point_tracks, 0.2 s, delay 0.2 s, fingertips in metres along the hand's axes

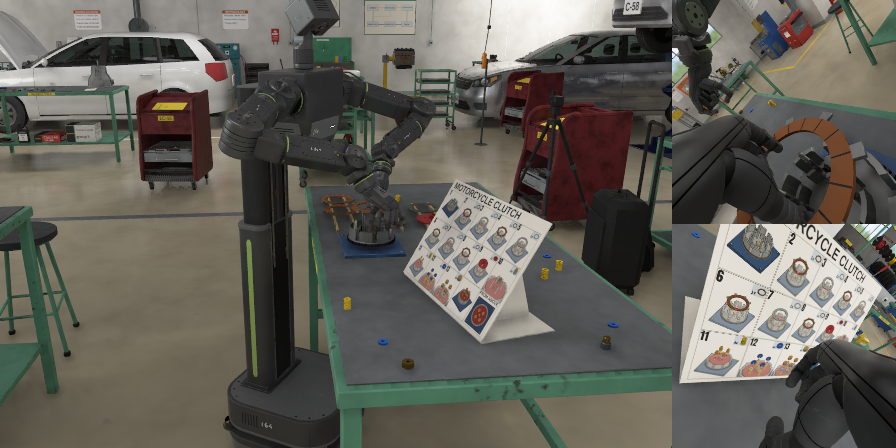R 133 12 1562, 0 95 32, 90 13 -41, 20, tips 14 17 90, 14 62 92, 5 37 62, -8 34 56, -18 33 50. L 114 -50 1857, -4 99 16, 26 -15 95, 43, tips 13 -4 106, 13 -84 105, 5 -36 63, -9 -33 56, -18 -33 51. Base. Camera 1504, 0 -95 -31
0: (386.5, 183.5, 1.524)
1: (378.2, 226.5, 1.570)
2: (392.5, 228.6, 1.554)
3 thumb: (0.014, 0.017, 0.090)
4 index: (0.014, 0.062, 0.092)
5 middle: (0.005, 0.037, 0.062)
6 ring: (-0.008, 0.034, 0.056)
7 little: (-0.018, 0.033, 0.050)
10: (373.3, 168.8, 1.837)
11: (373.4, 205.9, 1.887)
12: (369.2, 208.3, 1.826)
13 thumb: (0.013, -0.004, 0.106)
14 index: (0.013, -0.084, 0.105)
15 middle: (0.005, -0.036, 0.063)
16 ring: (-0.009, -0.033, 0.056)
17 little: (-0.018, -0.033, 0.051)
base: (0.000, 0.000, 0.000)

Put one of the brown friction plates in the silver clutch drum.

0: (386.5, 183.4, 1.524)
1: (378.2, 226.5, 1.571)
2: (392.6, 228.6, 1.554)
5 middle: (0.005, 0.036, 0.061)
6 ring: (-0.009, 0.034, 0.055)
10: (373.2, 175.0, 1.843)
11: (374.4, 211.1, 1.910)
12: (367.8, 215.3, 1.814)
13 thumb: (0.015, 0.022, 0.098)
14 index: (0.015, -0.116, 0.086)
15 middle: (0.005, -0.036, 0.062)
